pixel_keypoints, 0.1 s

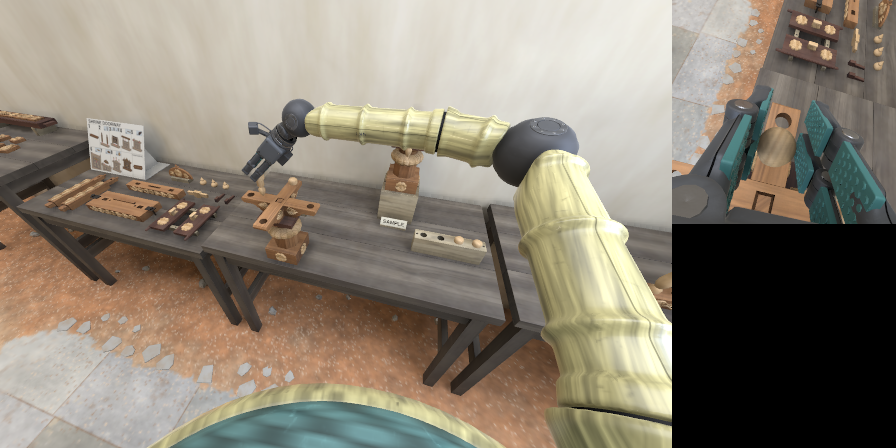R -243 -165 755, -67 40 63, 28 -65 71, 30. Base. Head 9 43. Camera 736, 0 -74 -68

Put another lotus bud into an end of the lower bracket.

R435380509412420513418411503 B500500500 E499500
